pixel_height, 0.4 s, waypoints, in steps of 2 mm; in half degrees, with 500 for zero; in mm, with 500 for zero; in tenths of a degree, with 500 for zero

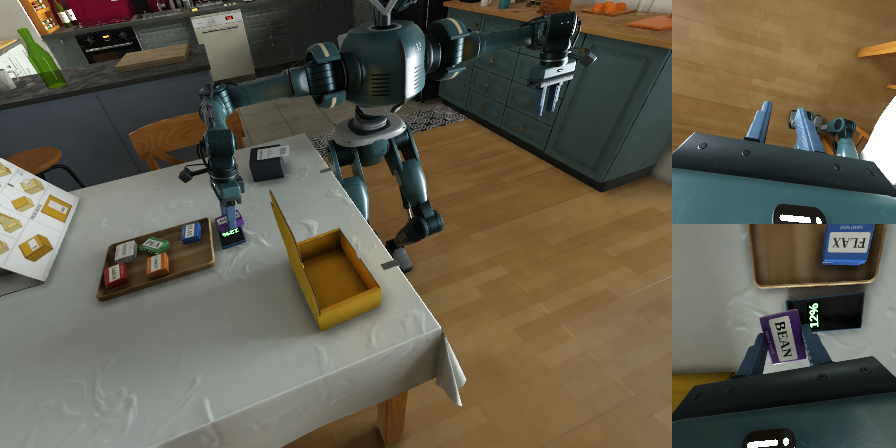R -334 533 661, -18 98 -12, -51 1 86, 47. L 567 431 935, 6 99 -13, -94 1 -35, 33. Base. Camera 1392, -6 66 75, 100 9 0

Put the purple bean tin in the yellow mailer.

R288202432500513500490 L543108481 B500500500
